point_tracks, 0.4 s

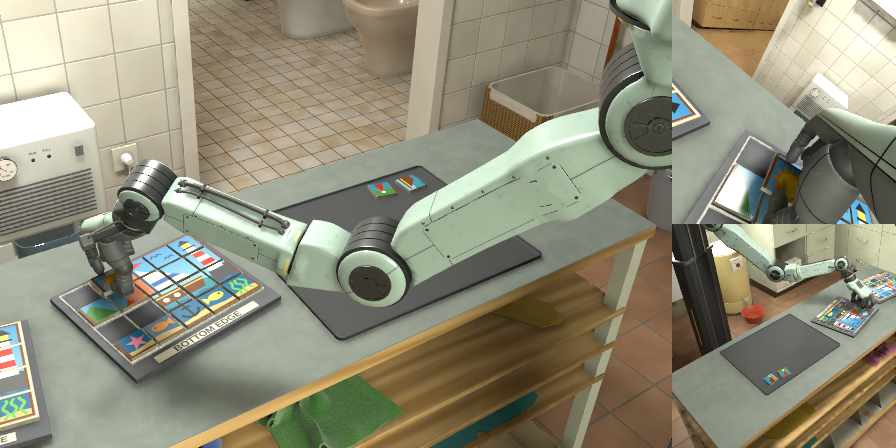R -375 96 1325, -6 84 54, -65 -45 61, 26, tips 23 25 129, 22 86 131, 8 54 76, -14 52 67. Base. Camera 891, 4 -82 -57
0: (102.0, 220.1, 1.261)
1: (115.4, 287.8, 1.311)
2: (102.2, 274.3, 1.339)
3: (0.023, 0.025, 0.129)
4: (0.022, 0.086, 0.131)
5: (0.008, 0.054, 0.076)
6: (-0.014, 0.052, 0.067)
base: (0.000, 0.000, 0.000)

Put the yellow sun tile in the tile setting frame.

0: (71.9, 227.6, 1.259)
1: (84.2, 292.8, 1.315)
2: (74.5, 284.0, 1.332)
3: (0.023, 0.035, 0.126)
4: (0.023, 0.078, 0.128)
